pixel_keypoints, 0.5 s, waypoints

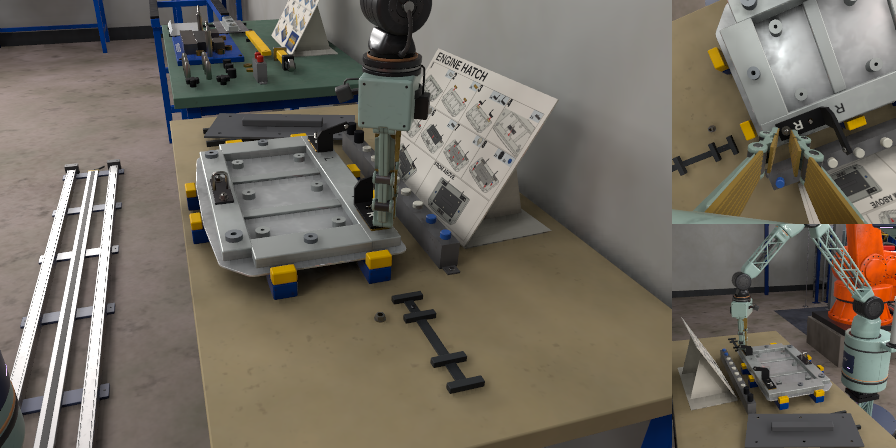R 84 -25 1010, 0 88 48, 23 -47 85, 22. Camera 558, 0 -88 -48

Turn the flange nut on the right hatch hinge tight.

R544379505539484505544468505
